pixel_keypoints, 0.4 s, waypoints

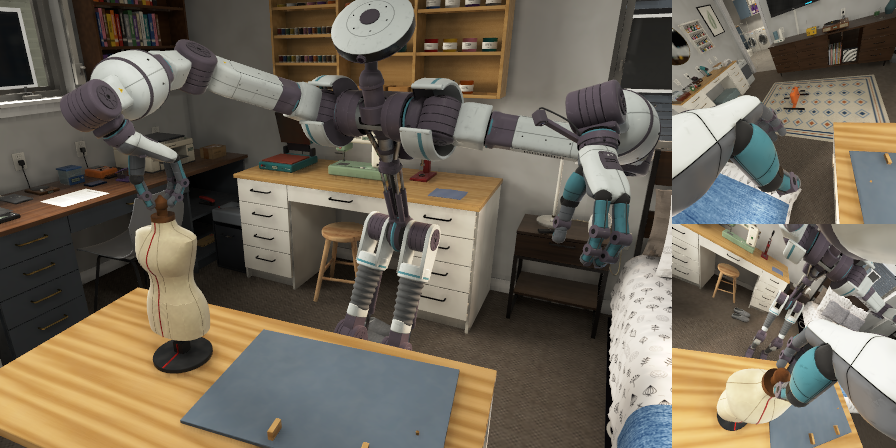R -405 -56 1099, 1 94 35, 75 -24 62, 23, tips 21 36 153, 33 80 154, 9 78 154. L 409 33 814, -22 92 32, -11 -34 93, 76, tips 21 -10 154, 30 -106 155, 6 -106 155. Camera 754, -2 -94 -35

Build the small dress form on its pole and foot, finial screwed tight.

R317385500313465498334459502t500497500i500502500m500502500 L765427500721511503755545497t500500500i500500500m500500500
